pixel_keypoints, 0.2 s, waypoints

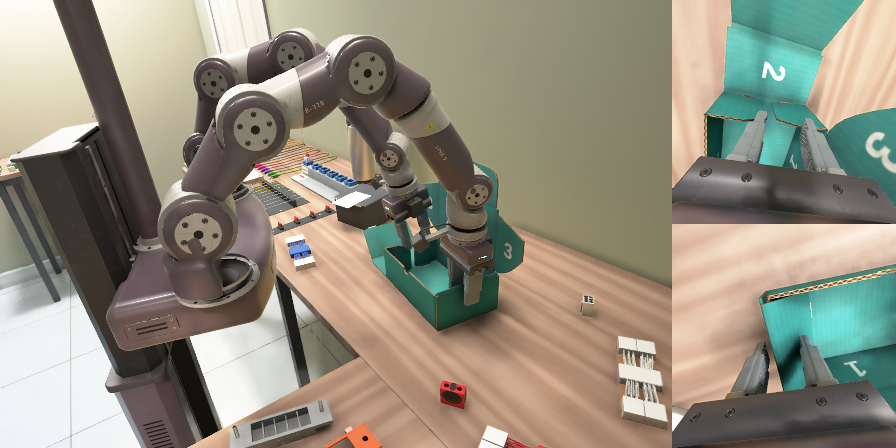R 246 128 840, 11 86 51, -35 -44 83, 40. L 187 32 1018, 31 82 48, 86 -46 23, 44. Base. Camera 1461, -13 -89 -44

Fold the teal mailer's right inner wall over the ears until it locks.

R624529518636619511620597507 L567461508590516509565536507
